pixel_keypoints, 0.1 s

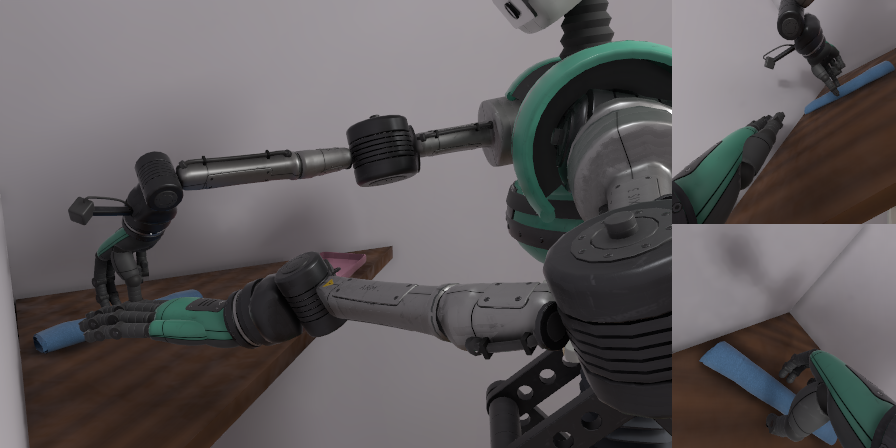R -314 122 990, 3 98 21, -72 -13 68, 53, tips 15 13 124, 24 81 125, 6 81 125, -10 40 66, -21 39 59. L -185 170 743, -42 83 37, 84 51 -19, 30, tips 55 -104 75, 27 -143 97, 5 -153 102, -18 -145 97, -40 -123 85. Base. Camera 1234, -2 -98 -21

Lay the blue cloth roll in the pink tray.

R281520503302647502275629505t500499500i500500500m500500500r500500500l501500499 L370600500351748499313708500t500500500i500501500m500500500r500499499l500500500 B500500500
